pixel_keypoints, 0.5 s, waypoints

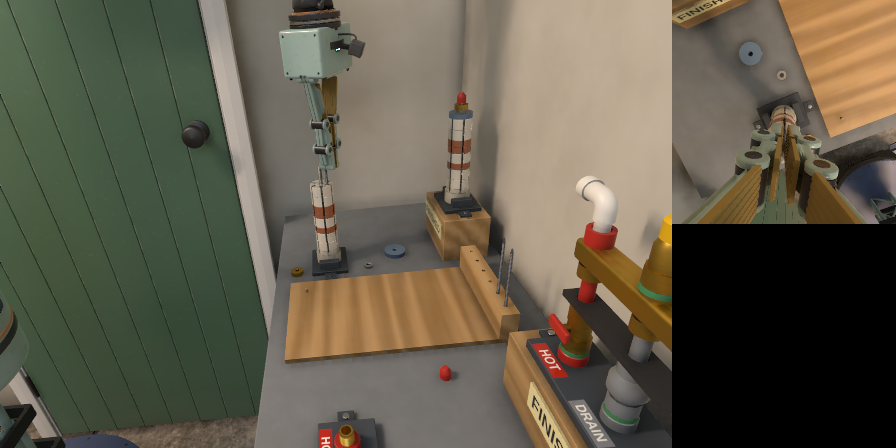R -15 -133 858, 9 88 47, -46 46 -76, 3. Base. Camera 534, -9 -88 -46

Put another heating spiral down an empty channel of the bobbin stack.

R488336521497419522490428514 B500499500
